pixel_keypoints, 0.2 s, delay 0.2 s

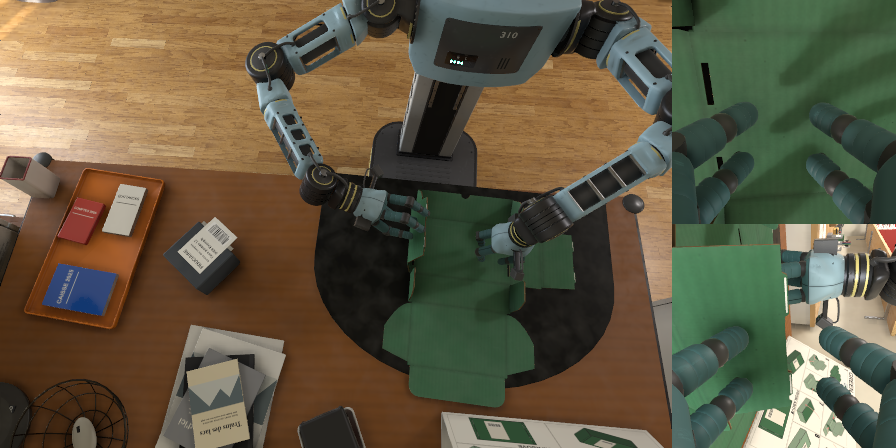R 167 -1 886, 92 36 13, 24 -26 -94, 41, tips 19 -29 131, 19 29 131, -19 29 131, -19 -29 131. L 361 64 968, -9 33 94, -99 -15 -4, 30, tips 19 23 131, 19 -23 131, -19 -28 132, -19 23 131. Base. Camera 980, -2 -34 -94

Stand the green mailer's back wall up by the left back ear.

R509426439542467489561460498t500500499i500500500m500500500r500500500 L687508461650531465669535465t500500500i500500500m500504499r500501500 B500500500
